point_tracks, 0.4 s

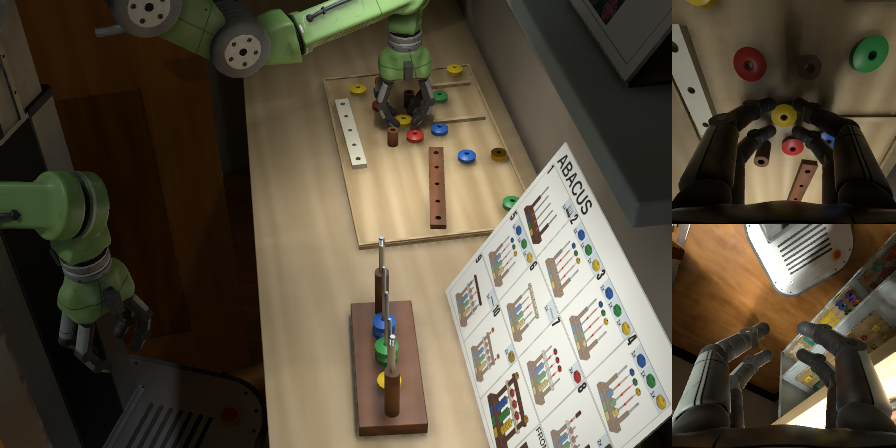R -303 166 1215, 4 75 66, 69 -50 52, 30, tips 18 -23 146, 18 23 147, -18 23 147, -18 -23 147. L 125 -202 1660, 4 75 66, 99 -9 5, 17, tips 19 16 147, 18 -16 147, -18 -17 147, -18 18 147. Base. Camera 982, -4 -75 -66
0: (92.6, 283.2, 1.136)
1: (96.5, 355.9, 1.202)
2: (126.6, 335.2, 1.228)
3: (0.018, -0.023, 0.146)
4: (0.018, 0.023, 0.147)
5: (-0.018, 0.023, 0.147)
6: (-0.018, -0.023, 0.147)
10: (403.5, 57.7, 1.580)
11: (412.3, 113.1, 1.661)
12: (392.7, 114.8, 1.659)
13: (0.019, 0.016, 0.147)
14: (0.018, -0.016, 0.147)
15: (-0.018, -0.017, 0.147)
16: (-0.018, 0.018, 0.147)
base: (0.000, 0.000, 0.000)

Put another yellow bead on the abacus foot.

0: (92.5, 283.4, 1.136)
1: (96.4, 356.1, 1.202)
2: (126.7, 335.2, 1.228)
3: (0.018, -0.023, 0.147)
10: (403.0, 62.7, 1.587)
11: (408.7, 118.0, 1.667)
12: (395.6, 119.1, 1.666)
13: (0.019, 0.010, 0.145)
14: (0.018, -0.007, 0.145)
15: (-0.018, -0.008, 0.145)
16: (-0.018, 0.009, 0.145)
